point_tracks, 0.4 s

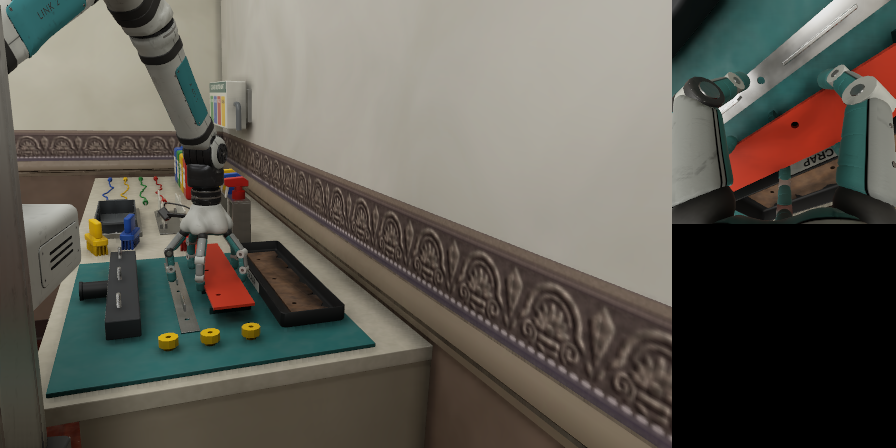R -269 102 1100, -3 97 23, 93 -5 36, 132, tips 0 -72 147, 69 -25 146, 43 62 146, -43 62 146, -69 -24 146. Camera 411, 3 -97 -23
0: (205.8, 215.7, 1.073)
1: (169.3, 274.6, 1.073)
2: (243.0, 268.3, 1.128)
3: (0.000, -0.072, 0.147)
4: (0.069, -0.025, 0.146)
5: (0.043, 0.062, 0.146)
6: (-0.043, 0.062, 0.146)
7: (-0.069, -0.024, 0.146)

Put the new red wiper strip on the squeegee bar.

0: (190.2, 197.5, 1.052)
1: (157.0, 257.3, 1.055)
2: (225.5, 252.2, 1.105)
4: (0.072, -0.018, 0.146)
5: (0.042, 0.053, 0.147)
6: (-0.041, 0.053, 0.147)
7: (-0.072, -0.017, 0.146)
